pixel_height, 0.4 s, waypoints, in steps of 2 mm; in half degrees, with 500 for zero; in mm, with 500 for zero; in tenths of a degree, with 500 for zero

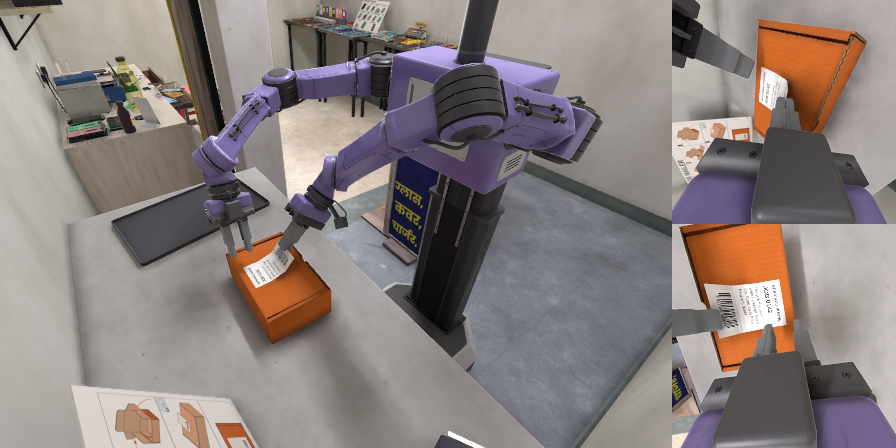R -221 530 568, 18 90 -39, -82 -8 -56, 28. L -121 541 594, -59 74 -33, 61 67 41, 0. Base. Camera 1465, 0 63 78, 100 0 0

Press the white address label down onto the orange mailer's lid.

R243255462500500500500 L286246456500500500500 B500500500
